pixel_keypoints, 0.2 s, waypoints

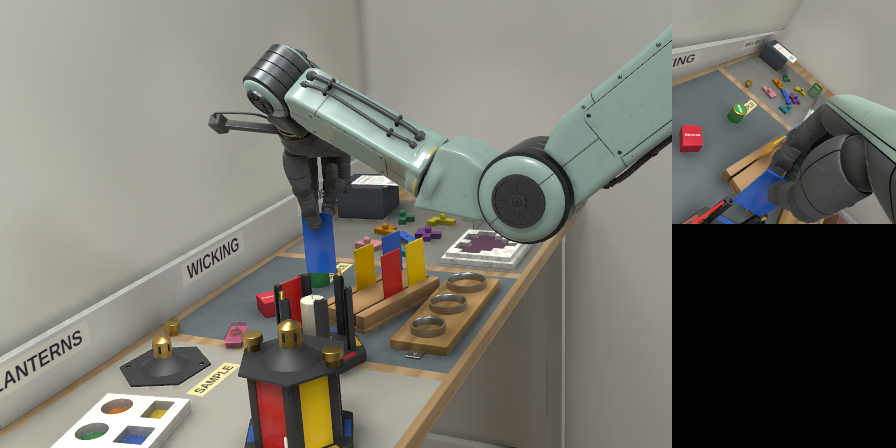R -28 -12 1252, 10 92 37, 31 -38 87, 0, tips 19 46 148, 30 63 150, 8 64 149, -14 51 67. Base. Camera 562, -8 -95 -29

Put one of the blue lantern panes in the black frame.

R471381502t501513496i498494497m500494497r500500500 B500500500
